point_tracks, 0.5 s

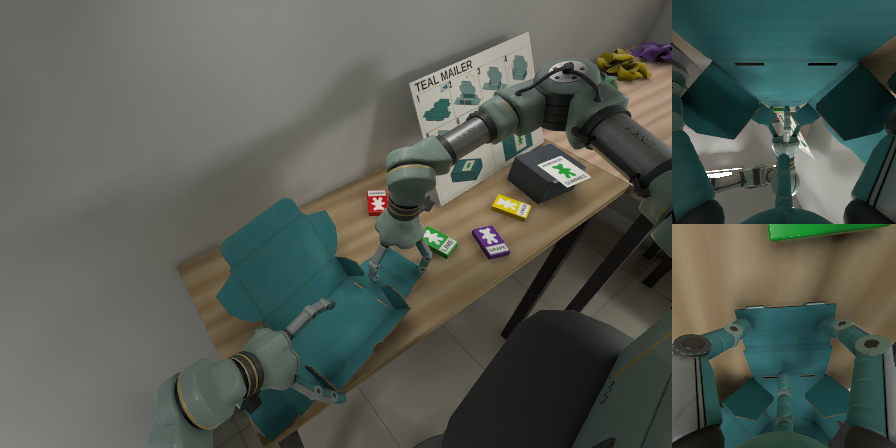R 119 84 805, -3 73 69, 25 67 -70, 85, tips 0 -50 147, 44 26 146, -44 25 147. L -36 195 662, 57 -9 81, -82 3 58, 142, tips 0 108 128, 92 -53 131, -57 -33 147. Base. Camera 675, -4 -67 -74
0: (399.5, 221.4, 0.723)
1: (382.9, 245.2, 0.842)
2: (400.3, 282.2, 0.768)
3: (0.000, -0.050, 0.147)
4: (0.044, 0.026, 0.146)
5: (-0.044, 0.025, 0.147)
10: (264.1, 361.8, 0.564)
11: (280.0, 329.0, 0.709)
12: (353.4, 342.4, 0.615)
13: (0.000, 0.108, 0.128)
14: (0.092, -0.053, 0.131)
15: (-0.057, -0.033, 0.147)
base: (0.000, 0.000, 0.000)

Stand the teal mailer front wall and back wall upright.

0: (400.6, 225.3, 0.730)
1: (383.1, 248.3, 0.849)
2: (400.6, 286.2, 0.773)
3: (0.000, -0.053, 0.147)
4: (0.042, 0.030, 0.148)
10: (261.8, 363.8, 0.563)
11: (277.9, 331.0, 0.707)
12: (351.4, 344.6, 0.614)
13: (0.000, 0.103, 0.132)
14: (0.087, -0.050, 0.135)
15: (-0.046, -0.027, 0.147)
